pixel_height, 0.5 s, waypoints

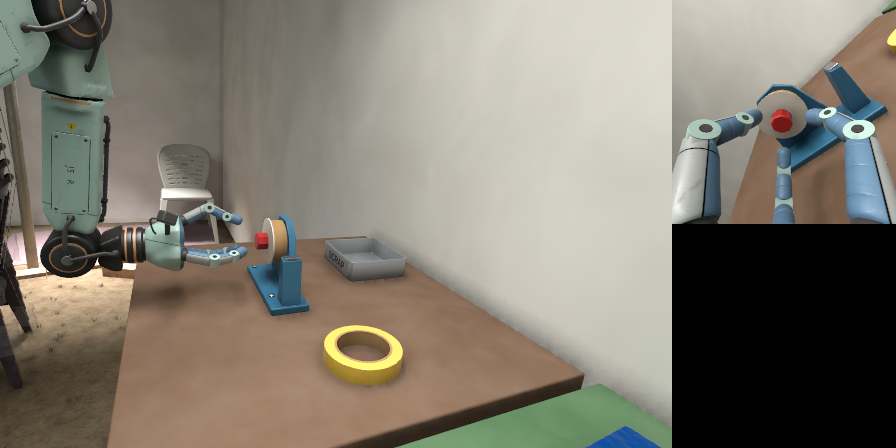R -169 224 680, 91 1 40, 9 97 -23, 56, tips 0 -36 147, 31 18 147, -31 18 147. Base. Camera 327, 2 25 97, 100 -8 0

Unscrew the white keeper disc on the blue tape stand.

R245240098508500503485t500508500i492495500m508495500
